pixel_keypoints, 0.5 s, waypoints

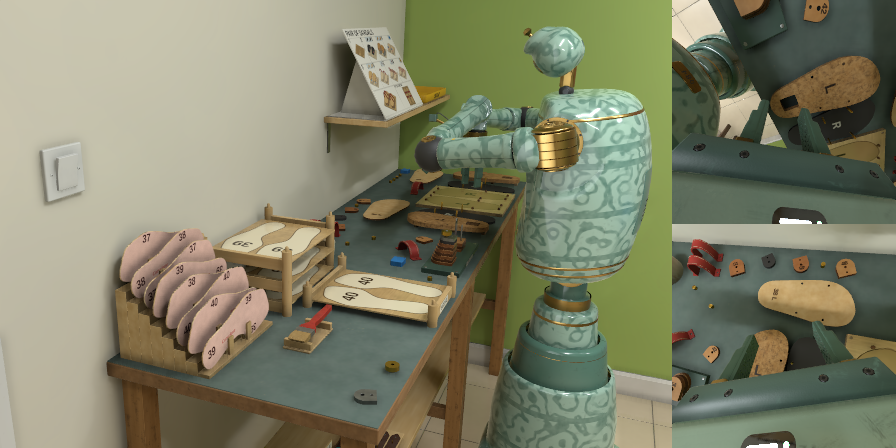R 286 -185 2190, -64 73 22, 0 -30 96, 74. L 401 -126 2019, -3 96 29, -54 -26 80, 40. Base. Camera 645, 2 -95 -30

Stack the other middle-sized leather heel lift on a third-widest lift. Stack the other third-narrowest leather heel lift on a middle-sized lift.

R612371500 L636376500626432500640439500 B501417501
